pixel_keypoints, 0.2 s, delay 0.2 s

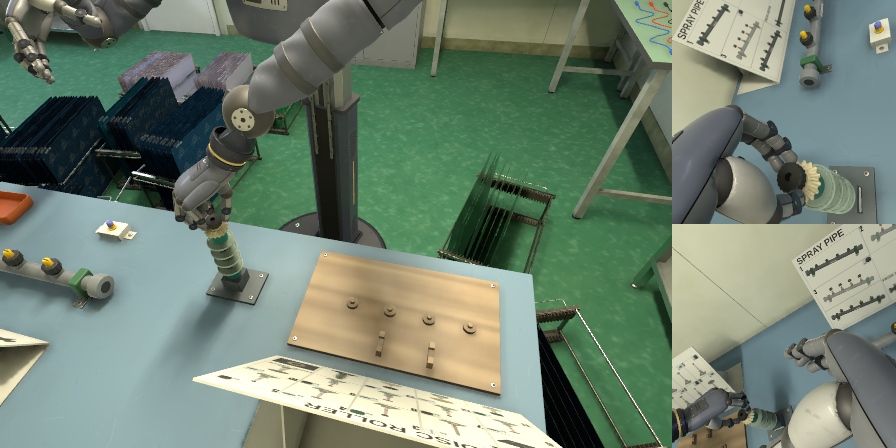R -439 -293 636, 80 60 -2, -59 77 -24, 96, tips 15 -12 123, 21 106 124, 4 106 125, -13 107 122, -28 104 102. L -218 -10 685, 5 69 73, 96 -23 16, 23, tips 15 -27 124, 23 -65 125, 7 -64 125, -10 -43 56, -22 -42 51. Base. Camera 676, -4 -69 -73

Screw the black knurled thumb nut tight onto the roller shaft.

R175166499258197499205266499t500500500 L354409500384490493369490506t499489497i499506498m500505498r500500500l501501501 B500500500
